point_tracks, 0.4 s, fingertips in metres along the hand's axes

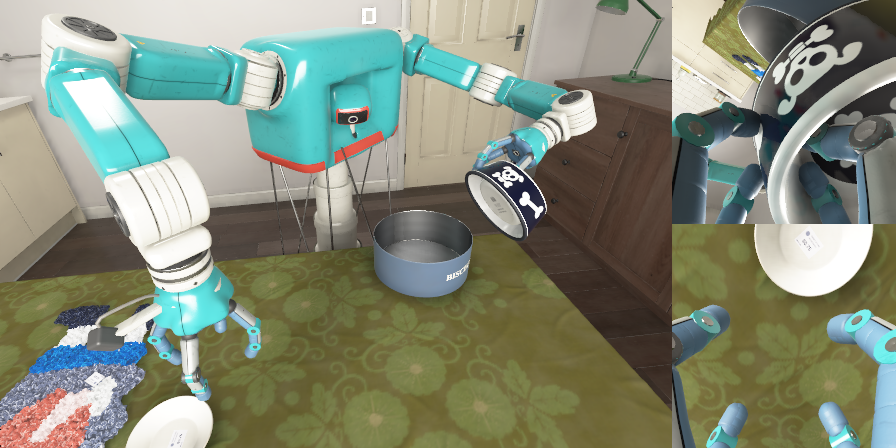R -153 159 435, 4 85 53, -8 -53 85, 80, tips 0 -51 124, 43 0 123, 0 43 124, -45 0 124. L 301 -99 706, -82 57 2, 52 73 45, 31, tips 0 18 120, 27 0 123, 0 -26 124, -22 0 122. Camera 1235, -7 -85 -52
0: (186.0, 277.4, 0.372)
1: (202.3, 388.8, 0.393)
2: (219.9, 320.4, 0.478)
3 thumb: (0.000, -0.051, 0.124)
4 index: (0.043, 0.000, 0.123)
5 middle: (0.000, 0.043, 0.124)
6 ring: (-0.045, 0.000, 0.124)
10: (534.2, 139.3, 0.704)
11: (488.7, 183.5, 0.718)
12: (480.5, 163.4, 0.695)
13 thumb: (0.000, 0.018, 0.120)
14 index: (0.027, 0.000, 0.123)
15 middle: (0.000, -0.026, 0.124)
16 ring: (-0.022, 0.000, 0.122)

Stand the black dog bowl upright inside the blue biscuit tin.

0: (273.3, 218.9, 0.385)
1: (286.3, 322.2, 0.418)
2: (282.2, 273.7, 0.488)
3 thumb: (0.000, -0.045, 0.123)
4 index: (0.037, 0.000, 0.122)
5 middle: (0.000, 0.036, 0.123)
6 ring: (-0.036, 0.000, 0.123)
10: (530.9, 127.6, 0.687)
11: (484.5, 174.3, 0.715)
12: (474.7, 160.8, 0.705)
13 thumb: (0.000, 0.000, 0.109)
14 index: (-0.009, 0.000, 0.101)
15 middle: (0.000, 0.012, 0.099)
16 ring: (0.011, 0.000, 0.099)
